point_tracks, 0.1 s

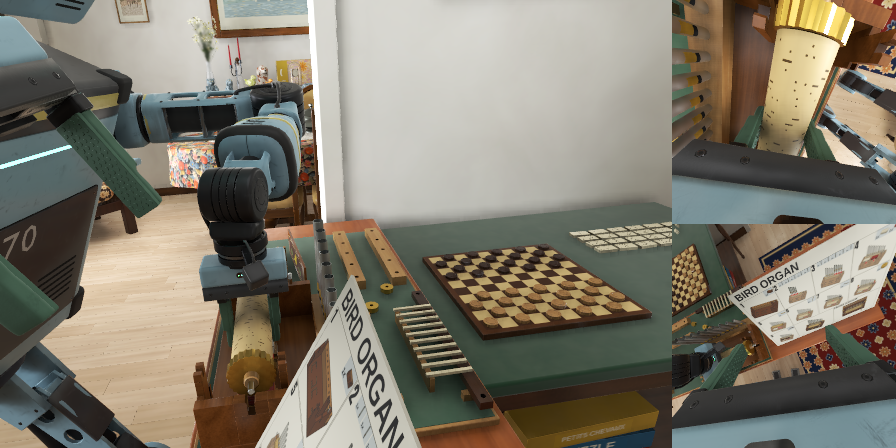R -139 8 246, 54 76 36, -4 46 -89, 110. L -118 157 621, 5 93 35, -99 10 -13, 50. Base. Camera 453, -5 -93 -36
0: (-99.8, 46.4, 0.203)
1: (141.1, 192.8, 0.304)
2: (10.3, 310.1, 0.189)
10: (242.3, 256.7, 0.579)
11: (227.9, 335.9, 0.616)
12: (277.5, 329.2, 0.626)
base: (0.000, 0.000, 0.000)

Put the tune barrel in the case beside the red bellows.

0: (-100.3, 46.5, 0.203)
1: (140.7, 192.8, 0.304)
2: (9.6, 310.2, 0.189)
10: (242.7, 258.4, 0.581)
11: (231.9, 336.7, 0.619)
12: (274.3, 331.0, 0.627)
